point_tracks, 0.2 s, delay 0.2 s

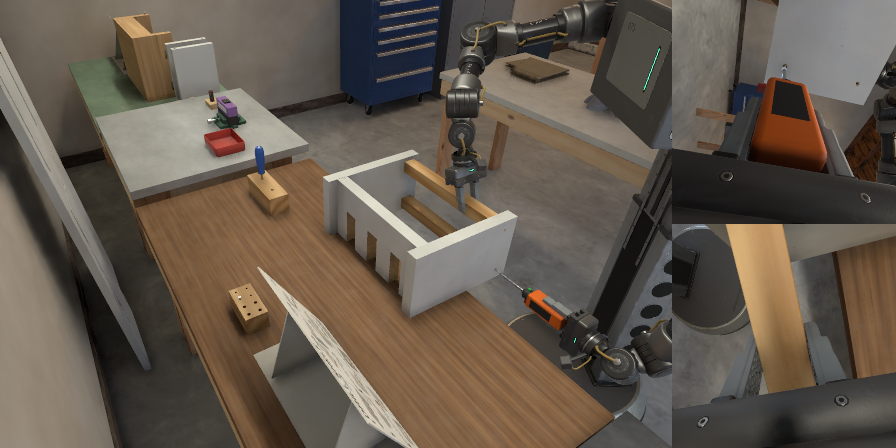R 379 -54 1372, 17 93 33, -86 31 -41, 38. L 540 217 1232, -49 -50 71, -2 -81 -58, 42. Base. Camera 937, -1 -81 -59
0: (463.9, 163.5, 1.332)
1: (475.0, 201.3, 1.383)
2: (459.9, 207.2, 1.360)
10: (585.9, 339.1, 1.147)
11: (548.3, 299.0, 1.214)
12: (542.5, 316.1, 1.250)
base: (0.000, 0.000, 0.000)

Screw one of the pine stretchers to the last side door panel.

0: (466.9, 164.8, 1.326)
1: (477.1, 203.4, 1.373)
2: (464.6, 208.3, 1.354)
10: (579.9, 334.1, 1.158)
11: (542.7, 295.7, 1.227)
12: (537.8, 310.0, 1.258)
